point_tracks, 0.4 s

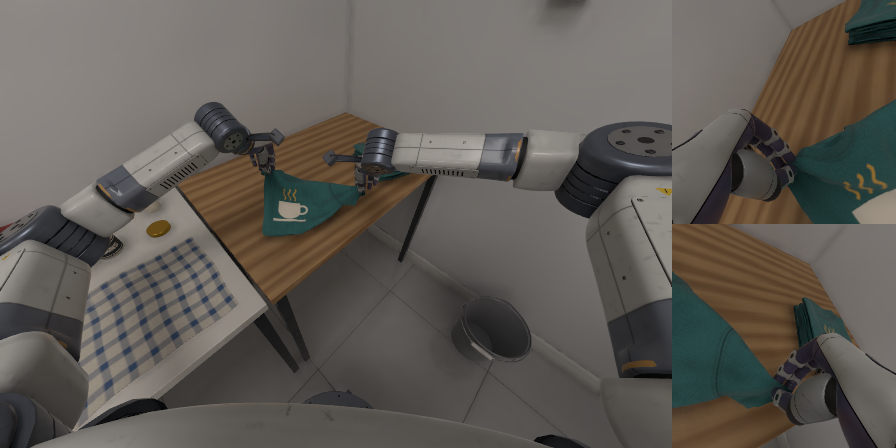R 72 -106 660, 0 61 80, -2 -80 61, 0, tips 17 43 122, 22 58 125, 4 56 125, -13 52 122, -28 54 109. L -196 -160 657, 1 57 82, -11 82 -57, 0, tips 16 -43 122, 21 -57 125, 4 -55 125, -13 -52 122, -28 -53 109. Base. Head 4 48. Camera 514, 0 -67 -74
0: (363.6, 152.1, 0.565)
1: (359.7, 189.4, 0.654)
2: (359.1, 184.7, 0.666)
3: (0.017, 0.043, 0.122)
4: (0.022, 0.058, 0.125)
5: (0.004, 0.056, 0.125)
6: (-0.013, 0.052, 0.122)
7: (-0.028, 0.054, 0.109)
10: (256.0, 131.5, 0.559)
11: (267.4, 170.9, 0.652)
12: (269.3, 166.3, 0.663)
13: (0.016, -0.043, 0.122)
14: (0.021, -0.057, 0.125)
15: (0.004, -0.055, 0.125)
16: (-0.013, -0.052, 0.122)
17: (-0.028, -0.053, 0.109)
base: (0.000, 0.000, 0.000)
head: (0.069, 0.839)

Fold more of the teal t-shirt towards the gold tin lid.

0: (369.7, 132.6, 0.502)
1: (364.1, 175.0, 0.596)
2: (363.8, 169.7, 0.607)
3: (0.017, 0.055, 0.117)
4: (0.020, 0.048, 0.121)
5: (0.005, 0.052, 0.123)
10: (249.8, 100.1, 0.497)
11: (265.1, 146.0, 0.597)
12: (267.5, 140.9, 0.607)
13: (0.017, -0.057, 0.117)
14: (0.020, -0.044, 0.121)
15: (0.004, -0.051, 0.123)
16: (-0.013, -0.051, 0.122)
17: (-0.027, -0.053, 0.109)
